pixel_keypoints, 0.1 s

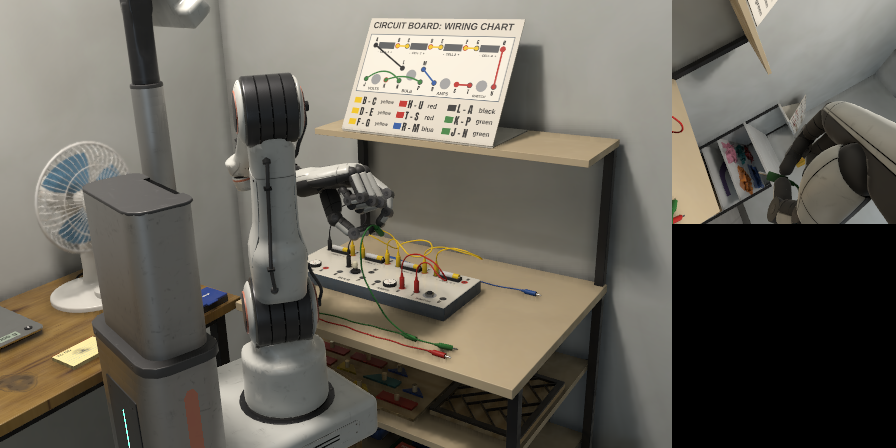R 85 12 1448, 58 79 -18, 79 -60 -10, 0, tips 24 51 155, 26 78 157, 10 64 90, -14 61 80, -31 59 73. Camera 1519, -5 -94 -34

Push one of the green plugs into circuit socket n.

R486431519519503525527494527t501510495i501493496m500500500r500500500l501500500
